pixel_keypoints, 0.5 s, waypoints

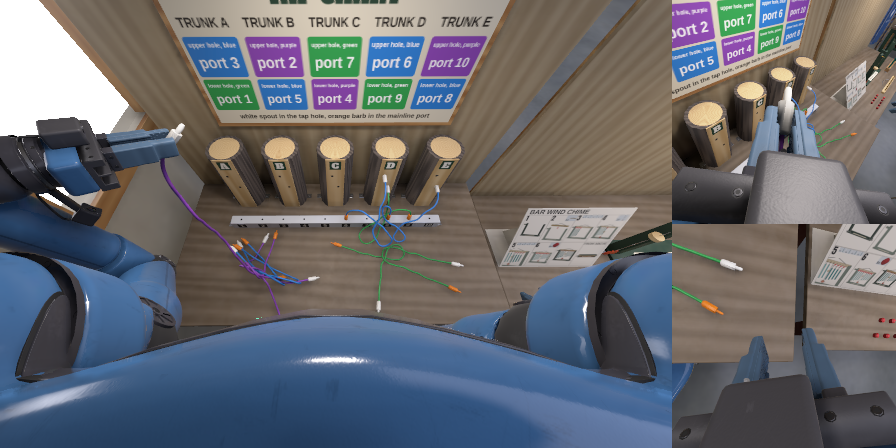R 550 199 622, 22 -5 98, 91 -35 -22, 36. L -268 -126 353, 75 -38 54, 62 70 -37, 15. Base. Head 0 62. Camera 1738, 0 -47 -88

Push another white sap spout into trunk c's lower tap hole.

R731634501 L213398460329379484324367465 B500500500
